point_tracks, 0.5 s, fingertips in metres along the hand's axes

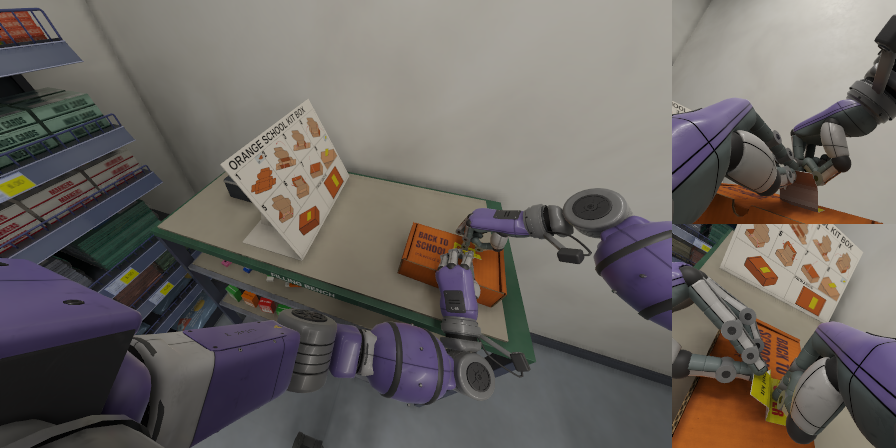R 311 56 540, -11 63 77, -76 -55 34, 0, tips 21 44 80, 18 46 124, 6 43 75, -10 40 66. L 287 72 492, 51 -49 70, 46 85 26, 0, tips 15 -42 123, 22 -49 125, 4 -48 123, -12 -47 122. Base. Head 20 46. Camera 1392, 0 -69 -72
0: (497.6, 213.5, 0.447)
1: (468.2, 248.8, 0.536)
2: (460.3, 243.9, 0.543)
3 thumb: (0.021, 0.044, 0.080)
4 index: (0.018, 0.046, 0.124)
5 middle: (0.006, 0.043, 0.075)
6 ring: (-0.010, 0.040, 0.066)
10: (458.8, 295.1, 0.408)
11: (467.2, 259.5, 0.495)
12: (464.4, 252.1, 0.490)
13 thumb: (0.015, -0.042, 0.123)
14 index: (0.022, -0.049, 0.125)
15 middle: (0.004, -0.048, 0.123)
16 ring: (-0.012, -0.047, 0.122)
base: (0.000, 0.000, 0.000)
head: (0.351, 0.804)

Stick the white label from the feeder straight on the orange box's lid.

0: (494.1, 218.5, 0.457)
1: (466.1, 252.5, 0.546)
2: (458.3, 247.7, 0.553)
3 thumb: (0.022, 0.044, 0.080)
4 index: (0.017, 0.048, 0.125)
10: (458.8, 295.0, 0.408)
11: (467.1, 259.4, 0.495)
12: (464.4, 252.0, 0.490)
13 thumb: (0.019, -0.055, 0.118)
14 index: (0.020, -0.038, 0.120)
15 middle: (0.004, -0.047, 0.122)
